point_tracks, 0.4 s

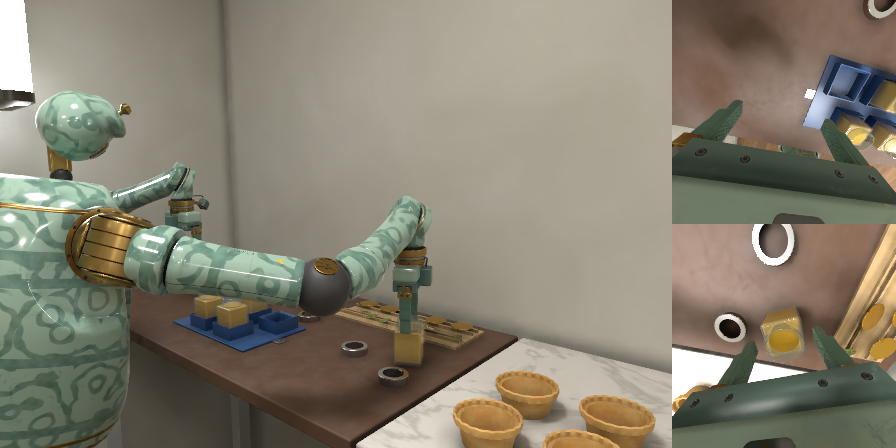R 149 196 1051, 2 99 14, 30 -14 94, 78. L -416 85 1421, 2 99 14, 74 8 -67, 110. Base. Camera 435, -2 -99 -14
0: (408.1, 261.6, 1.034)
1: (404.0, 327.2, 1.005)
2: (411.8, 311.9, 1.097)
10: (181.3, 210.6, 1.404)
11: (197.4, 256.7, 1.377)
12: (171.6, 251.1, 1.464)
base: (0.000, 0.000, 0.000)

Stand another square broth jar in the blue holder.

0: (408.2, 275.0, 1.037)
1: (404.2, 340.8, 1.008)
2: (411.9, 324.4, 1.101)
